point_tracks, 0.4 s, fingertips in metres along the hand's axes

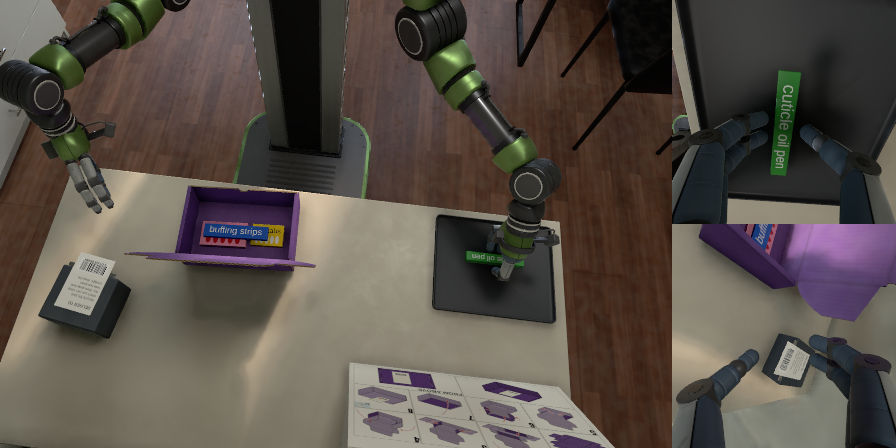R -451 -51 959, 31 86 41, 34 31 -89, 55, tips 0 -36 145, 12 35 147, -12 36 147. L 348 75 1075, -2 39 92, -11 91 -39, 34, tips 0 26 145, 12 -25 146, -12 -25 146. Base. Camera 1034, 2 -39 -92
0: (69.0, 139.2, 0.909)
1: (103.4, 191.9, 0.992)
2: (100.1, 201.9, 0.926)
3 thumb: (0.000, -0.036, 0.145)
4 index: (0.012, 0.035, 0.147)
5 middle: (-0.012, 0.036, 0.147)
10: (515.3, 237.3, 0.965)
11: (495.7, 269.4, 1.064)
12: (495.2, 245.8, 1.086)
13 thumb: (0.000, 0.026, 0.145)
14 index: (0.012, -0.025, 0.146)
15 middle: (-0.012, -0.025, 0.146)
base: (0.000, 0.000, 0.000)

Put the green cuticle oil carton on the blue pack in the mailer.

0: (69.0, 139.2, 0.910)
1: (103.4, 191.9, 0.992)
2: (100.1, 202.0, 0.926)
3 thumb: (0.000, -0.037, 0.145)
10: (514.8, 237.6, 0.966)
11: (495.3, 266.3, 1.069)
12: (494.9, 249.4, 1.084)
13 thumb: (0.000, 0.017, 0.145)
14 index: (0.012, -0.015, 0.146)
15 middle: (-0.012, -0.015, 0.146)
